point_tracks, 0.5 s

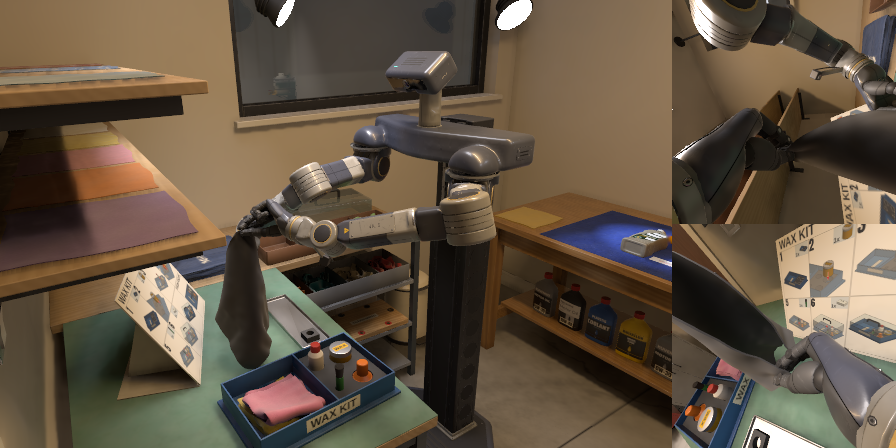R -233 187 1306, 59 66 -47, -80 38 -47, 0, tips 16 39 126, 25 51 126, 9 52 128, -10 40 58, -21 40 53. L -218 13 1147, -95 27 15, 10 73 -67, 0, tips 16 -40 126, 24 -52 126, 7 -48 126, -10 -43 56, -22 -41 51. Base. Camera 1576, -3 -94 -35
0: (229.7, 260.4, 1.362)
1: (254.0, 288.9, 1.311)
2: (247.7, 292.2, 1.301)
3: (0.016, 0.039, 0.126)
4: (0.025, 0.051, 0.126)
5: (0.009, 0.052, 0.128)
6: (-0.010, 0.040, 0.058)
7: (-0.021, 0.040, 0.053)
10: (291.5, 215.1, 1.129)
11: (245.1, 231.4, 1.140)
12: (245.3, 225.3, 1.154)
13: (0.016, -0.040, 0.126)
14: (0.024, -0.052, 0.126)
15: (0.007, -0.048, 0.126)
16: (-0.010, -0.043, 0.056)
17: (-0.022, -0.041, 0.051)
base: (0.000, 0.000, 0.000)

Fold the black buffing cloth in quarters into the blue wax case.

3: (0.017, 0.059, 0.119)
4: (0.022, 0.043, 0.122)
5: (0.005, 0.039, 0.121)
6: (-0.011, 0.042, 0.057)
7: (-0.021, 0.041, 0.051)
10: (291.5, 215.0, 1.129)
11: (245.1, 231.3, 1.140)
12: (245.3, 225.3, 1.154)
13: (0.017, -0.059, 0.119)
14: (0.021, -0.043, 0.123)
15: (0.005, -0.039, 0.121)
